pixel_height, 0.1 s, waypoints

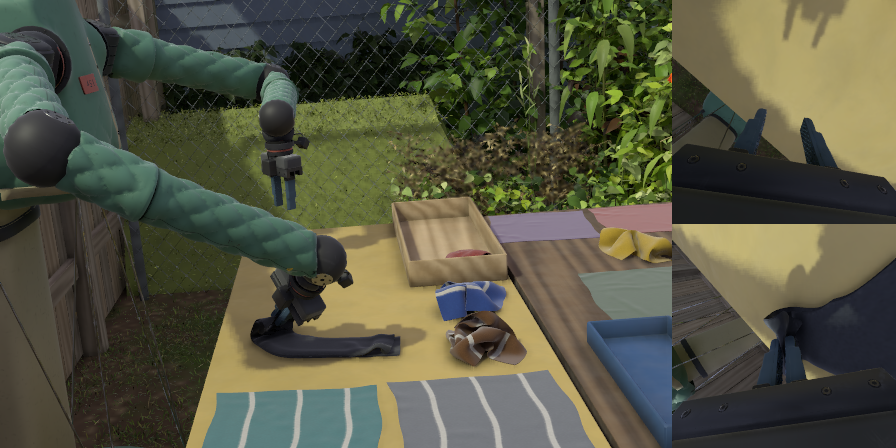R -157 631 1629, -46 69 56, 44 72 -54, 6. L -166 535 2141, 0 100 0, 60 0 -80, 45. Base. Camera 679, -2 27 96, 100 8 0

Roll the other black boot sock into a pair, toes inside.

R281320041505499504494 L284202144500501500500 B500500500
